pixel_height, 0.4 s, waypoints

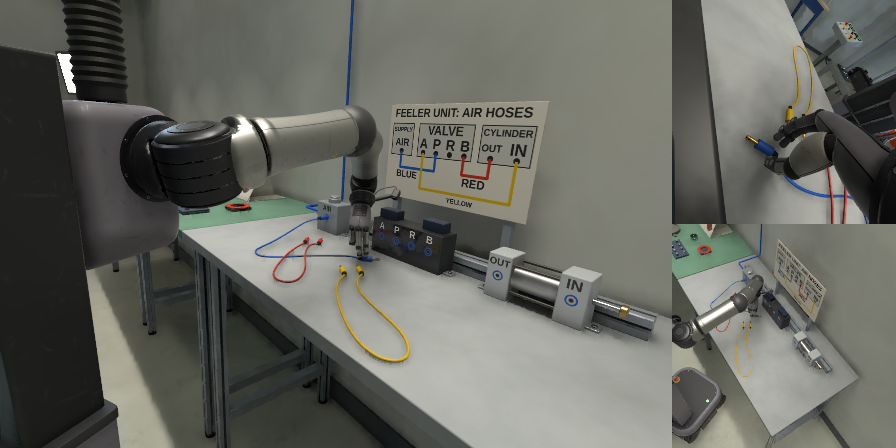R 84 290 848, 8 99 6, -23 8 -97, 22, tips 12 22 105, 20 57 106, 6 56 105, -8 34 56. Base. Camera 319, 1 26 97, 100 -5 0

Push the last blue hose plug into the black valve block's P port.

R363254018501500500499t500500500i499500500m500501500r500500499 B500500500
